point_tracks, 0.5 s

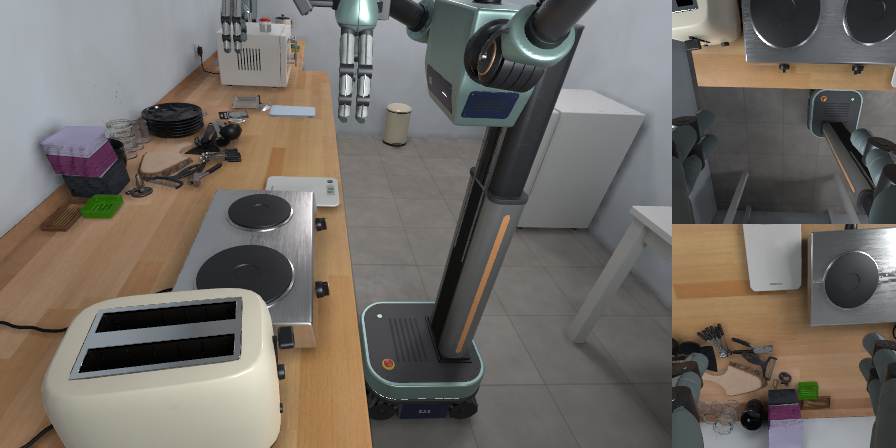R -227 -428 879, -5 82 56, 4 57 -82, 126, tips 0 -75 146, 12 74 147, -12 74 147. L 22 -186 551, -5 84 55, -1 -55 84, 115, tips 0 67 146, 12 -66 147, -12 -66 147. Camera 1478, 5 -83 -56
0: (231.8, -22.4, 0.811)
1: (242.2, 34.1, 0.939)
2: (231.6, 44.6, 0.819)
3: (0.000, -0.075, 0.146)
4: (0.012, 0.074, 0.147)
5: (-0.012, 0.074, 0.147)
10: (356.6, 0.6, 0.486)
11: (347.9, 84.7, 0.608)
12: (352.1, 109.5, 0.495)
13: (0.000, 0.067, 0.146)
14: (0.012, -0.066, 0.147)
15: (-0.012, -0.066, 0.147)

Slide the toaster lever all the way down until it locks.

0: (231.8, -22.4, 0.811)
1: (242.2, 34.2, 0.939)
2: (231.5, 44.6, 0.819)
10: (348.1, 37.9, 0.503)
11: (350.8, 125.4, 0.596)
12: (332.9, 135.0, 0.499)
13: (0.000, 0.053, 0.146)
14: (0.012, -0.052, 0.147)
15: (-0.012, -0.052, 0.147)
